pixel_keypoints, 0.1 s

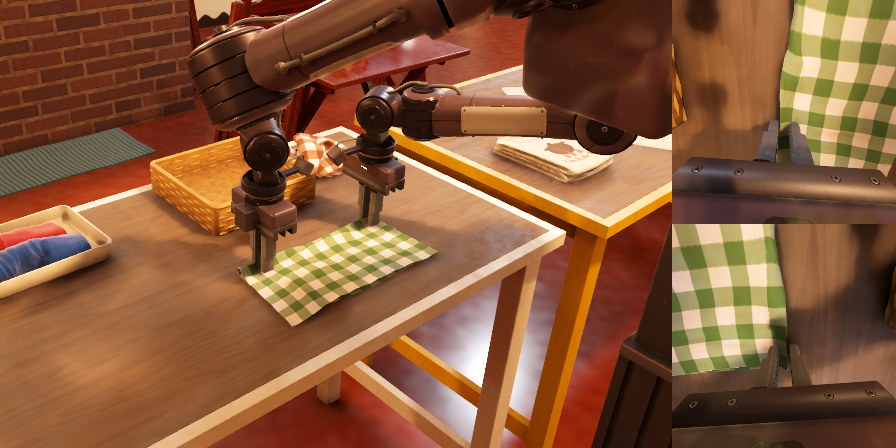R 60 -14 1335, -6 85 52, -67 -42 61, 14. L -119 60 1191, -6 85 52, 67 42 -62, 13. Base. Camera 666, 4 -87 -50

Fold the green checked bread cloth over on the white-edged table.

R536400502536492504525483501 L425458503430559504419548502 B500500500
